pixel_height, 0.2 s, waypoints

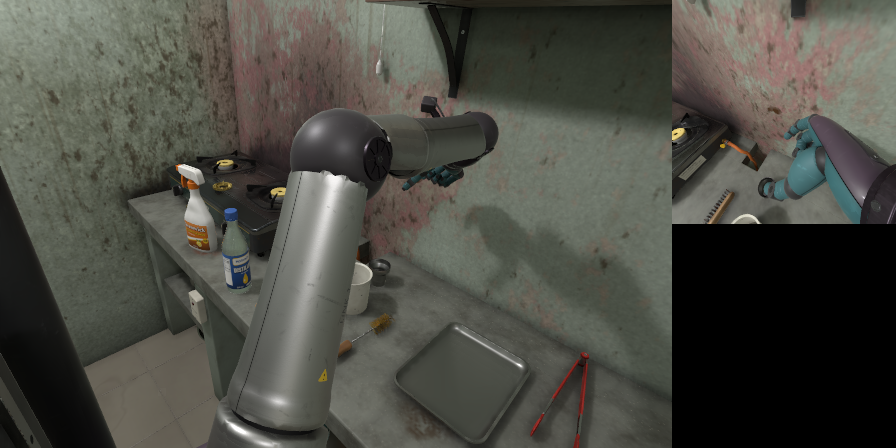R 197 301 793, -49 78 39, 62 0 78, 50, tips 15 2 125, 16 91 125, 6 44 75, -10 40 66, -22 39 60. Base. Camera 636, 1 47 88, 100 -3 0

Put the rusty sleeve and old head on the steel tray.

Rt500499499i500500500m501500500r500500500l500501500 B480605509
